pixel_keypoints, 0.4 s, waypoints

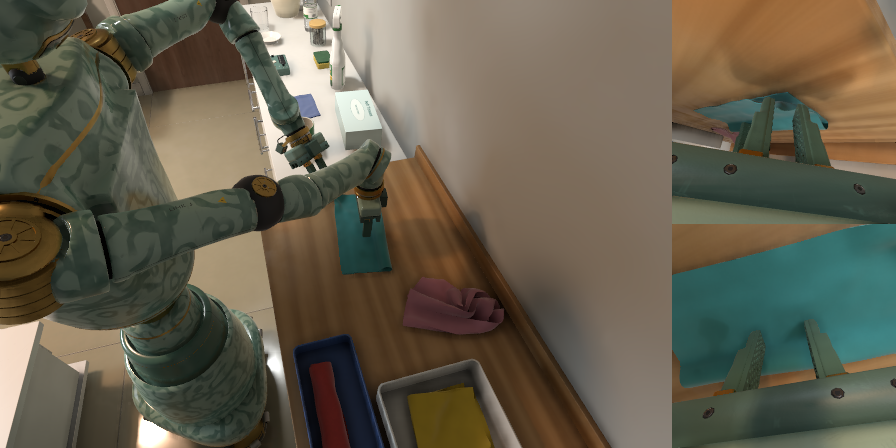R 74 2 966, 1 65 76, -9 -76 65, 41. L -31 -116 1043, 49 83 28, 68 -56 48, 20. Base. Camera 767, -1 -64 -77

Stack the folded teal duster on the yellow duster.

R530453506530517505526490505 L466377500 B500500500
